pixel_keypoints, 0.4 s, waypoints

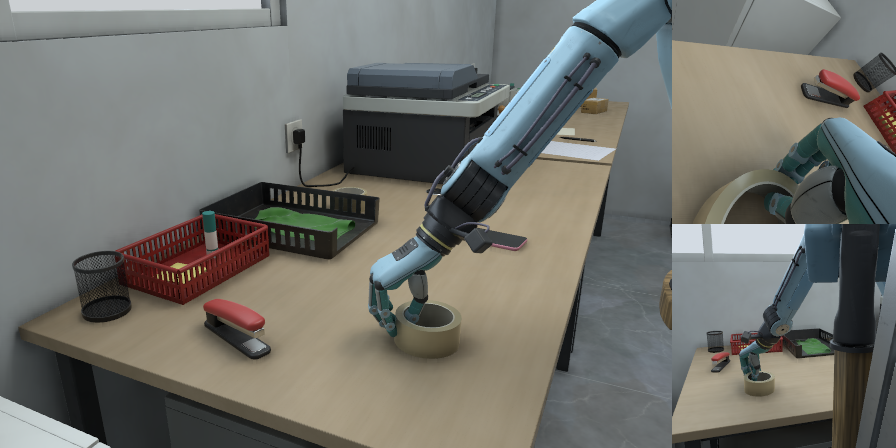R 92 156 883, 1 94 34, -99 5 -12, 5, tips 15 31 124, 20 52 125, 4 50 125, -12 47 122, -28 49 109. Camera 483, -2 -94 -35

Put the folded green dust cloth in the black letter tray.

R561546501566652501553653502t502527490i499481491m501491495r500500500l500501500
